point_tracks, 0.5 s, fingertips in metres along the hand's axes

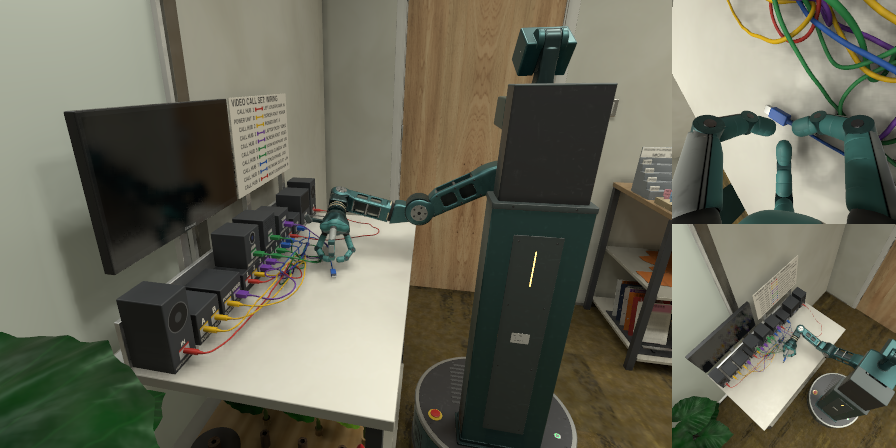R -9 114 1135, -6 96 -28, 10 28 95, 21, tips 0 -19 136, 16 9 136, -16 9 136. Base. Camera 535, -1 -94 -35
0: (334.4, 222.8, 1.168)
1: (331.2, 259.7, 1.115)
2: (332.7, 262.3, 1.154)
3 thumb: (0.000, -0.019, 0.136)
4 index: (0.016, 0.009, 0.136)
5 middle: (-0.016, 0.009, 0.136)
base: (0.000, 0.000, 0.000)

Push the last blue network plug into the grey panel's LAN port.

0: (333.2, 231.6, 1.167)
1: (330.6, 269.1, 1.117)
2: (331.7, 271.0, 1.150)
3 thumb: (0.000, -0.014, 0.136)
4 index: (0.012, 0.007, 0.136)
5 middle: (-0.012, 0.007, 0.136)
